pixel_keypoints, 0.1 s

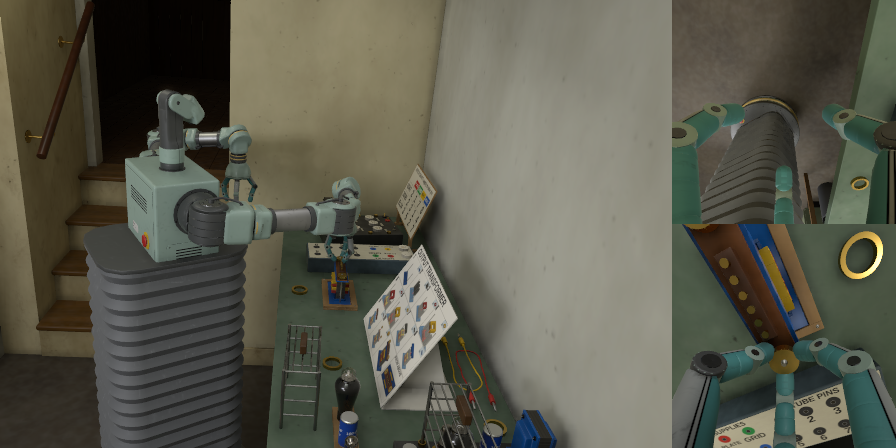R 15 113 1960, -8 93 36, -61 -33 72, 21, tips 0 -19 146, 17 8 146, -15 10 146. L -363 -88 2154, -7 93 37, 84 -14 52, 81, tips 0 48 146, 42 -25 146, -42 -24 147. Base. Camera 1779, 8 -93 -36

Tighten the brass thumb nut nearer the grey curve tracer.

R506499500506551502501546498t500499500i499500500m501500500 L402417500413461499390466501t500500500i500500500m500500500 B500500500
